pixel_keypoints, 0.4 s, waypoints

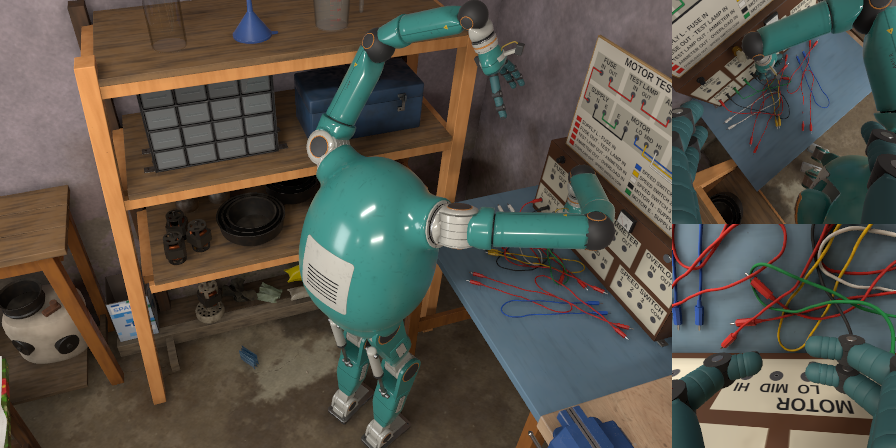R 730 55 1797, 11 81 58, -27 -54 80, 32, tips 0 -25 130, 12 24 131, -12 24 131. L 447 -326 1493, 51 73 45, -43 67 -60, 126, tips 0 75 145, 12 -74 147, -12 -74 147. Base. Camera 1350, 0 -75 -66

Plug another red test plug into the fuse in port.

R761523472759571483752556478t500500500i500500500m500500500 L653250500664333500678288500 B500500500
